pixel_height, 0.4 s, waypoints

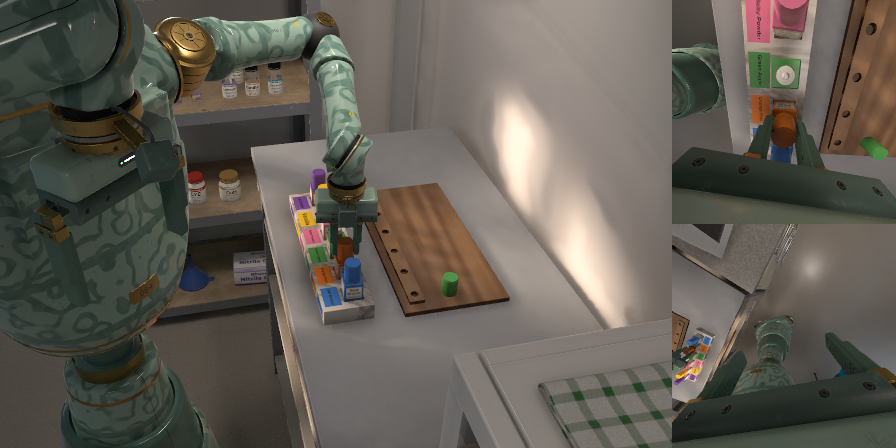R -187 379 476, 0 100 0, -54 0 -84, 110. L 18 782 1004, -1 100 0, 100 1 4, 30. Base. Camera 879, 0 59 81, 100 0 0

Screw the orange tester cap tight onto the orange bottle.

R129253500 L344246097499464500515 B500500500
